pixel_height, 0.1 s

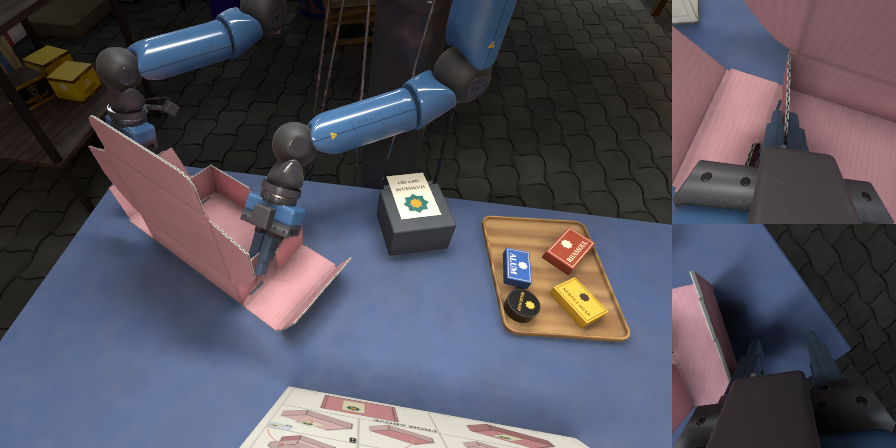R -418 613 643, -13 97 -18, -80 0 60, 52. L -129 604 396, -30 73 -62, -89 3 46, 6. Base. Camera 638, 1 77 63, 100 -2 0

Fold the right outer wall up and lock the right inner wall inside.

R144174029497500498501 L259272017499498504494 B500500500
